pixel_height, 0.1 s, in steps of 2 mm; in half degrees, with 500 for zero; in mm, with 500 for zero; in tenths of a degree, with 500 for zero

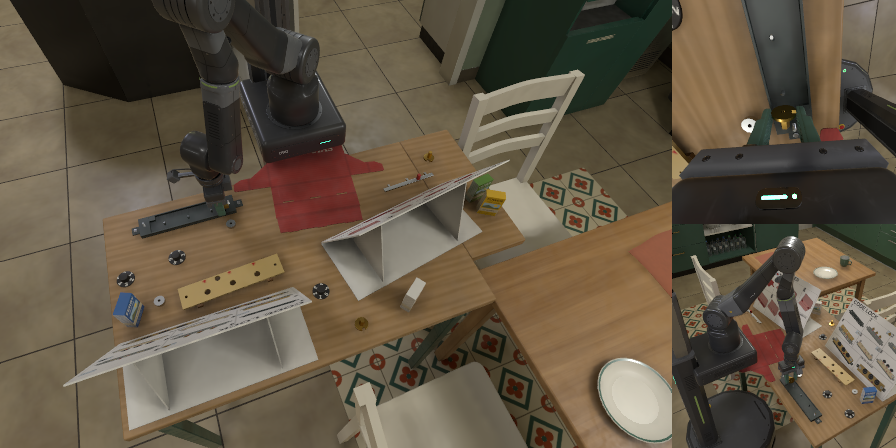R -282 941 651, 0 100 0, -26 0 96, 33. Base. Camera 1770, 4 84 54, 100 -4 0

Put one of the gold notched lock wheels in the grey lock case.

R219204417500500500495
